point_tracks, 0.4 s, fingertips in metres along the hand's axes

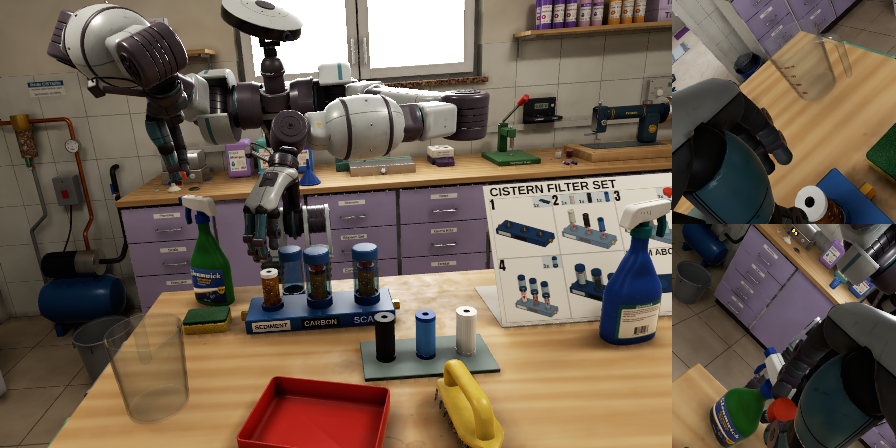R -322 -106 949, 12 91 39, -27 -35 90, 21, tips 21 34 153, 30 76 154, 6 76 154. L -146 50 1000, 4 95 32, 27 -31 91, 46, tips 22 -25 153, 30 -91 154, 6 -92 154. Base. Camera 522, -7 -95 -31
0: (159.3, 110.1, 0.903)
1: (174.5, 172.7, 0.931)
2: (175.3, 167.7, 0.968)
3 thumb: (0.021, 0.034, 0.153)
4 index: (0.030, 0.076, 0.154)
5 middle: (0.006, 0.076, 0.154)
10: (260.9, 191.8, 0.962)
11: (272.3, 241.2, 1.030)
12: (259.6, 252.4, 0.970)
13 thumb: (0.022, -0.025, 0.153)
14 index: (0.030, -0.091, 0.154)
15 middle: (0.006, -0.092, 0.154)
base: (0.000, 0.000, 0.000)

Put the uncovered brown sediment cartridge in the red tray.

0: (159.5, 110.0, 0.903)
1: (174.9, 171.6, 0.938)
2: (175.3, 168.4, 0.961)
3 thumb: (0.022, 0.043, 0.152)
4 index: (0.029, 0.069, 0.152)
5 middle: (0.006, 0.074, 0.154)
10: (259.4, 193.6, 0.964)
11: (271.7, 242.8, 1.032)
12: (258.7, 254.2, 0.971)
15 middle: (0.006, -0.091, 0.154)
